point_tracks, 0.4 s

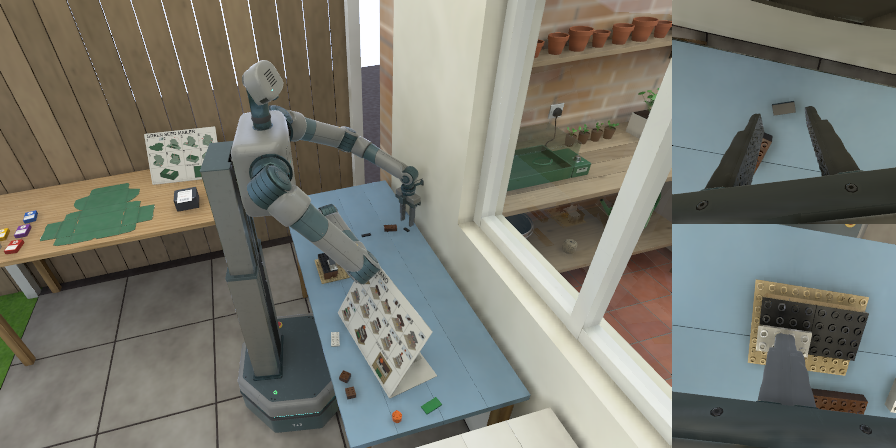R -17 164 1909, 6 79 61, -25 -58 78, 0. L 350 -16 2134, 6 79 60, 57 47 -68, 50. Base. Camera 1358, -7 -79 -60
0: (329.2, 239.3, 1.836)
1: (331.7, 261.8, 1.901)
2: (330.6, 258.9, 1.916)
10: (406.9, 199.7, 2.062)
11: (410.9, 223.2, 2.110)
12: (401.2, 216.6, 2.158)
base: (0.000, 0.000, 0.000)

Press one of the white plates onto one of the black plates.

0: (329.5, 242.2, 1.845)
1: (332.0, 264.4, 1.910)
2: (330.9, 261.5, 1.926)
10: (406.9, 199.9, 2.061)
11: (410.9, 223.4, 2.110)
12: (401.3, 216.8, 2.157)
